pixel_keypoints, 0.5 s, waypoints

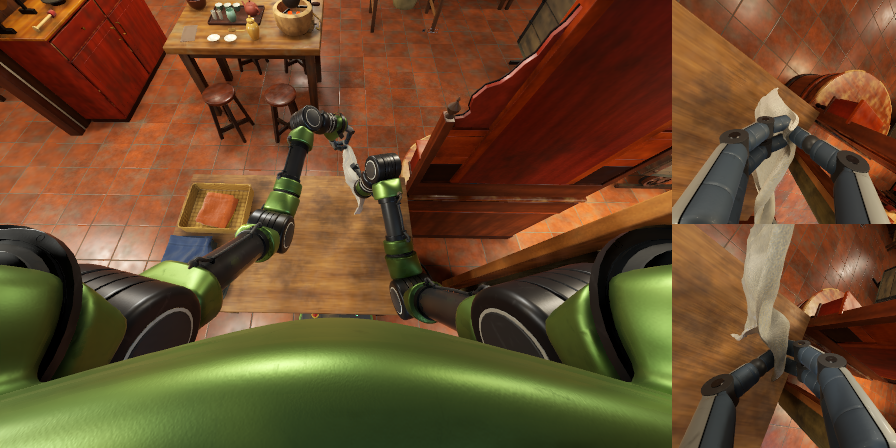R 129 -142 828, 25 -17 95, 73 -62 -30, 0, tips 0 -13 145, 12 1 147, -12 2 146. L 29 -310 870, 27 15 95, 81 -57 -14, 0, tips 0 13 143, 12 -1 146, -12 -2 146. Base. Head 0 66. Camera 1810, 0 -41 -91

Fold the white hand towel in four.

R523431557525437551529433552t500533480i500473483m500476485 L484357505495377507491383506t500473484i500523486m500523485 B500500500 E501500
